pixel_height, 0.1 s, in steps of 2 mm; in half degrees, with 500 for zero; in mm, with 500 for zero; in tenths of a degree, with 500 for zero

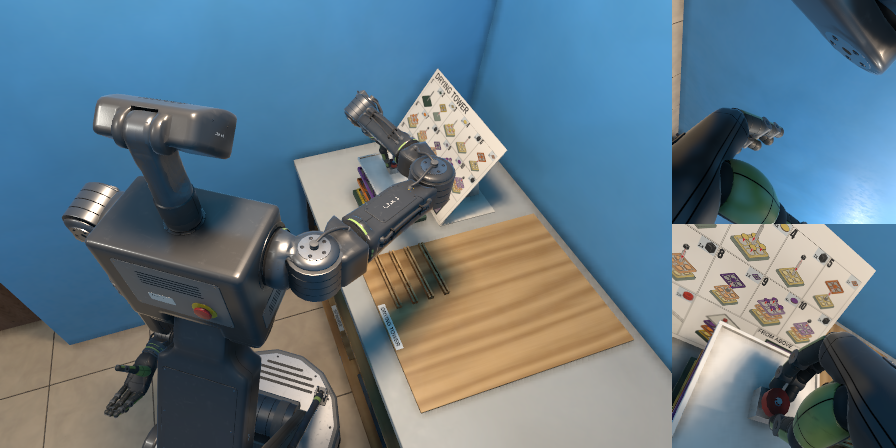R 155 860 940, 0 100 0, 99 0 10, 16, tips 10 30 124, 24 62 125, 6 60 124, -10 43 56, -22 42 51. L -580 1154 402, -34 -75 -57, 8 -62 78, 96, tips 15 12 123, 21 -106 124, 4 -106 125, -13 -107 122, -28 -104 102. Base. Camera 1854, -1 77 64, 100 1 0

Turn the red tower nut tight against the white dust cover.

R393160498500512500484t518533485i497482493m499487494r500500500l500500500 L117389350500500500500 B500500500
